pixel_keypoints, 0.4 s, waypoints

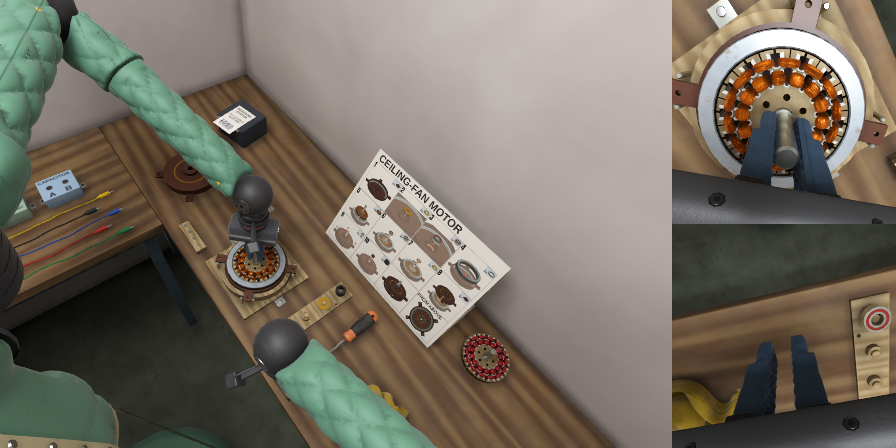R -109 312 807, -10 56 82, -62 -68 39, 14. L -204 79 1012, -12 67 73, -99 -15 -2, 15. Base. Camera 1801, 10 -56 -82

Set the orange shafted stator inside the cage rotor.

R445704500 L418497500409542500430547500 B500500500
